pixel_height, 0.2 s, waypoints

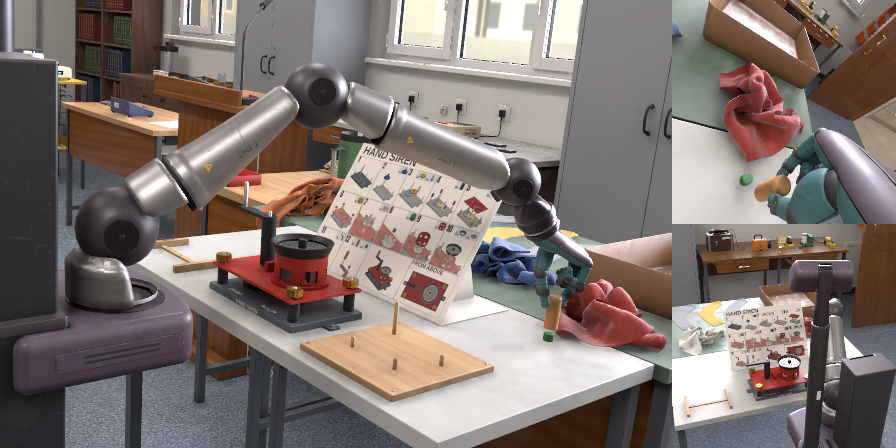R 411 417 1324, 0 100 0, 96 0 26, 8, tips 15 29 124, 16 60 125, 6 44 68, -10 40 60, -21 40 54. Base. Camera 489, 2 23 97, 100 -8 0

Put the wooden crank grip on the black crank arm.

R518281094500487501492t501515495i502485494m500500498r500501498l500501499 B500500500
